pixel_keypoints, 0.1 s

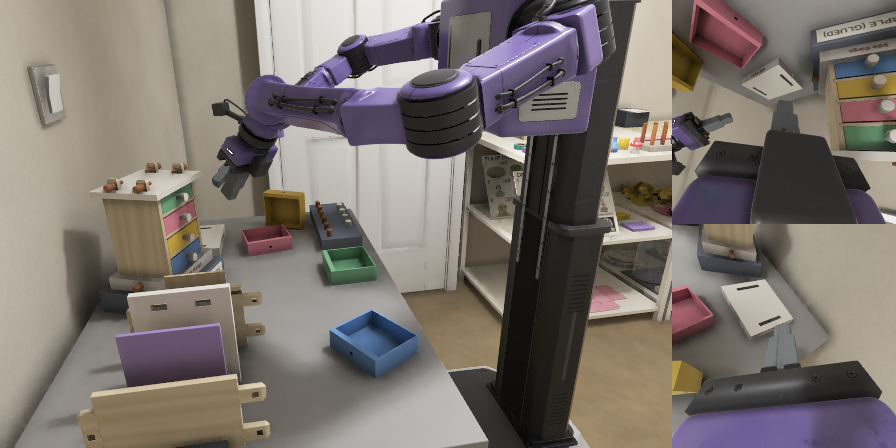R -289 -107 1162, -53 71 -46, -84 -53 13, 0. L -206 -65 922, -47 67 57, -59 23 -77, 0. Base. Camera 428, -3 -93 -36

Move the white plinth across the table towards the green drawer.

R410398485379448490372439496 L406384541375454525382451527
